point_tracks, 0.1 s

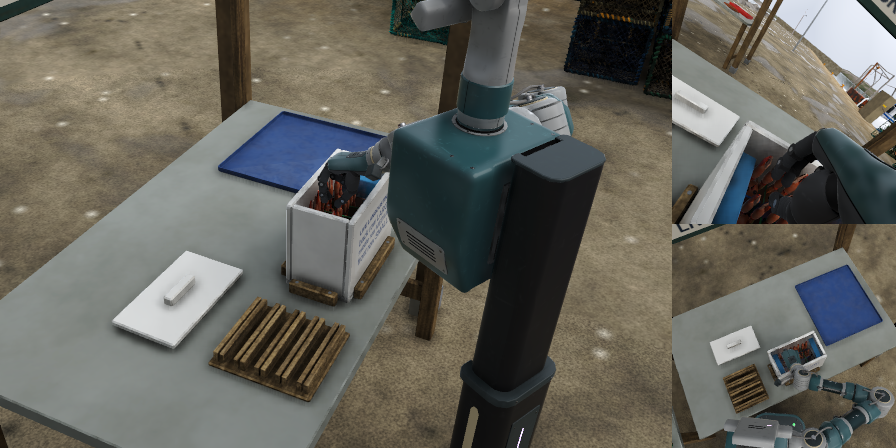R -6 -54 1542, -28 74 62, -83 -50 23, 11, tips 15 34 124, 24 60 126, 7 60 126, -9 40 66, -21 39 60. Base. Camera 1063, 4 -81 -58
0: (348.3, 152.8, 1.468)
1: (338.2, 201.5, 1.539)
2: (325.9, 194.2, 1.546)
3: (0.015, 0.034, 0.124)
4: (0.024, 0.060, 0.126)
5: (0.007, 0.060, 0.126)
6: (-0.009, 0.040, 0.066)
7: (-0.021, 0.039, 0.060)
base: (0.000, 0.000, 0.000)

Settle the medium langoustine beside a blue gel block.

0: (347.9, 154.9, 1.470)
1: (338.1, 203.1, 1.541)
2: (325.7, 195.8, 1.548)
6: (-0.010, 0.040, 0.066)
7: (-0.021, 0.040, 0.059)
